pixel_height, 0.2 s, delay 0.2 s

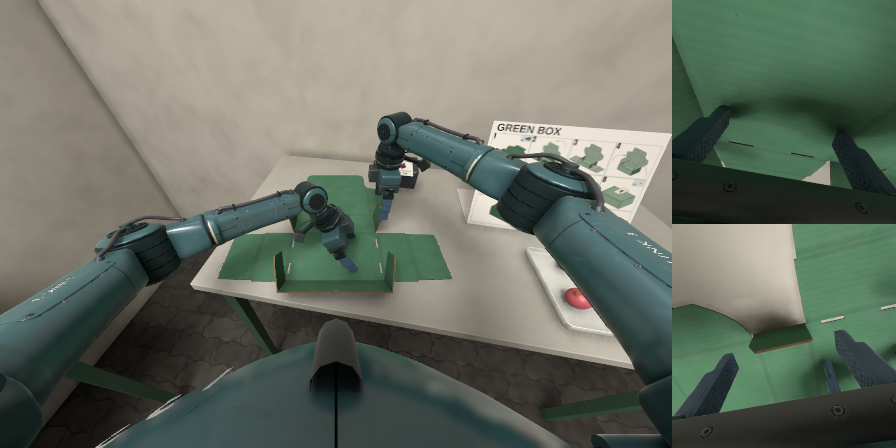R 130 409 498, 0 100 -1, 0 -1 -100, 100. L 44 486 385, 48 88 -1, 1 0 100, 106. Base. Head 0 45. Camera 504, 0 71 71, 100 0 0

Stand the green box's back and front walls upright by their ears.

R378210058501500500500 L351253003500500501501 B500500500
